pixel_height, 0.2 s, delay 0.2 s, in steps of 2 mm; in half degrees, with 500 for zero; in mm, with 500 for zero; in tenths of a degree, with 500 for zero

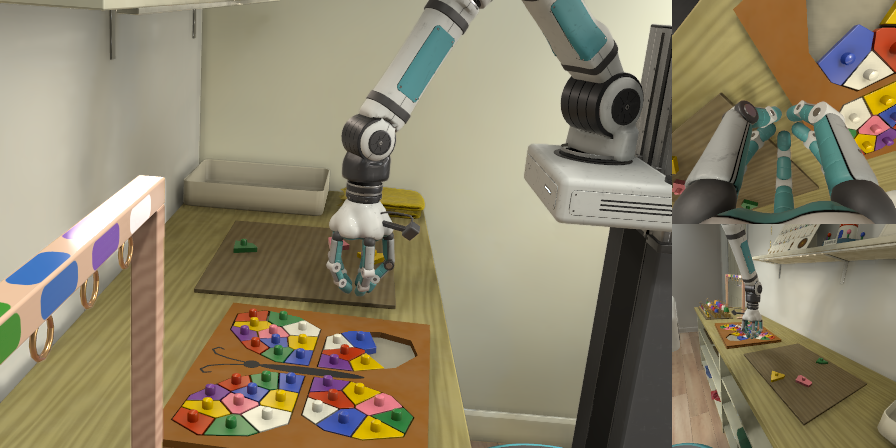R 69 481 1275, 0 100 0, -100 0 3, 21, tips 0 -19 147, 18 -6 147, 11 15 146, -11 15 147, -18 -6 147. Base. Camera 1313, 2 28 96, 100 -7 0

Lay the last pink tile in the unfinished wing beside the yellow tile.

R350263416500500500501i500500500m501501500r500500500l500500499 B500500500
